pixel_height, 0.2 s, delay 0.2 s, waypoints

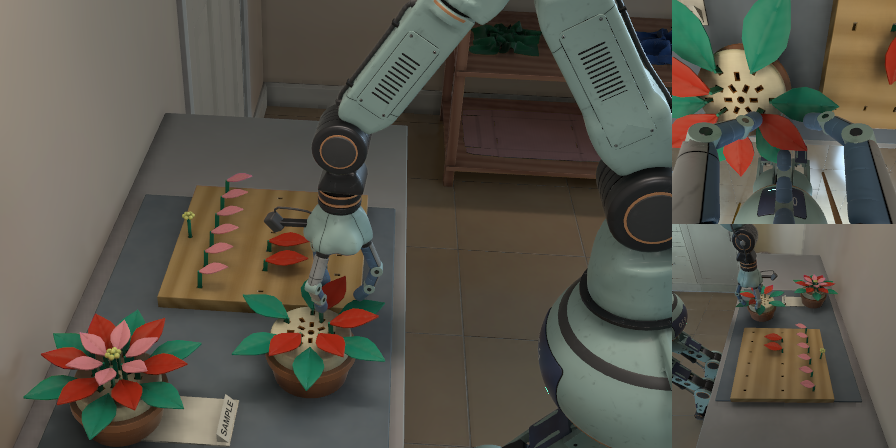R 18 855 1019, -2 100 -3, 53 3 85, 53, tips 0 -36 147, 29 17 147, -29 17 147. Base. Camera 976, 1 59 81, 100 -2 0

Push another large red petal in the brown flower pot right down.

R336293111503500498498t500505500i501502501m500500500 B499500500
